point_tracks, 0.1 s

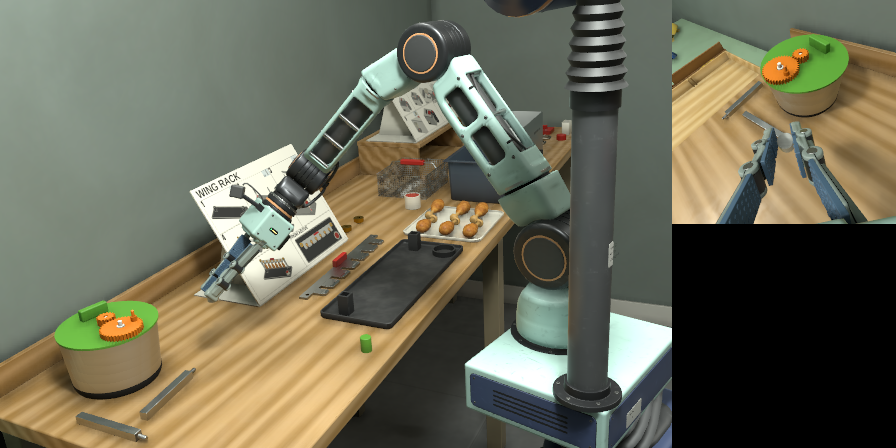R -228 117 1356, -63 77 -3, -38 -28 88, 20. Base. Camera 714, -9 -94 -34
0: (254.1, 236.2, 1.360)
1: (215.9, 289.4, 1.338)
2: (210.9, 281.9, 1.373)
base: (0.000, 0.000, 0.000)

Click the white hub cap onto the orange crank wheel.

0: (226.9, 236.7, 1.347)
1: (186.5, 288.4, 1.333)
2: (184.2, 284.6, 1.351)
